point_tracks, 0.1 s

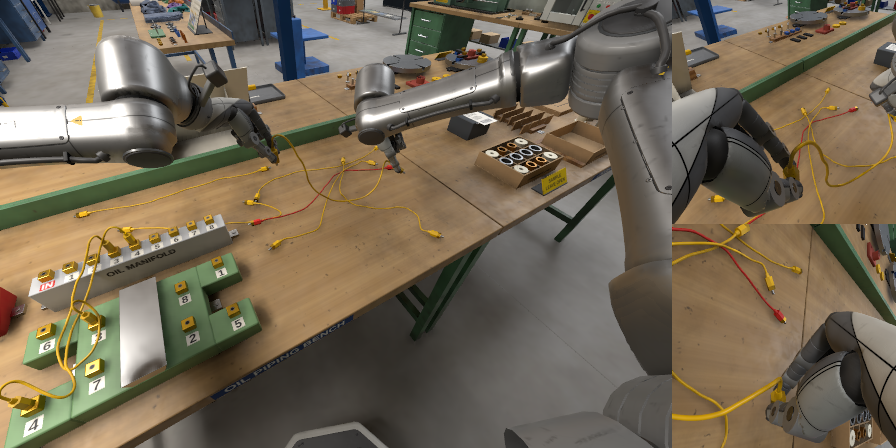R 161 -155 703, 45 77 46, 8 -55 83, 1, tips 17 38 134, 17 61 136, 7 49 67, -11 47 60. L -128 -143 525, 52 58 63, 3 72 -69, 2, tips 16 -38 135, 20 -62 136, 7 -49 67, -11 -47 60. Base. Head -9 46. Camera 538, 0 -69 -72
0: (378.7, 122.2, 0.648)
1: (395.8, 166.1, 0.694)
2: (395.0, 163.3, 0.712)
3: (0.017, 0.038, 0.134)
4: (0.017, 0.061, 0.136)
5: (0.007, 0.049, 0.067)
6: (-0.011, 0.047, 0.060)
10: (223.1, 98.5, 0.450)
11: (269.7, 154.3, 0.518)
12: (271.3, 148.4, 0.533)
13: (0.016, -0.038, 0.135)
14: (0.020, -0.062, 0.136)
15: (0.007, -0.049, 0.067)
16: (-0.011, -0.047, 0.060)
base: (0.000, 0.000, 0.000)
head: (-0.151, 0.801)

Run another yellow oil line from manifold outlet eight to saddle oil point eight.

0: (370.2, 111.1, 0.630)
1: (383.0, 158.7, 0.682)
2: (381.8, 156.2, 0.699)
3: (0.023, 0.074, 0.116)
4: (0.025, 0.026, 0.116)
5: (0.007, 0.048, 0.068)
10: (206.1, 85.1, 0.428)
11: (257.0, 145.0, 0.497)
12: (258.8, 139.7, 0.511)
13: (0.024, -0.057, 0.128)
14: (0.020, -0.043, 0.129)
16: (-0.011, -0.046, 0.060)
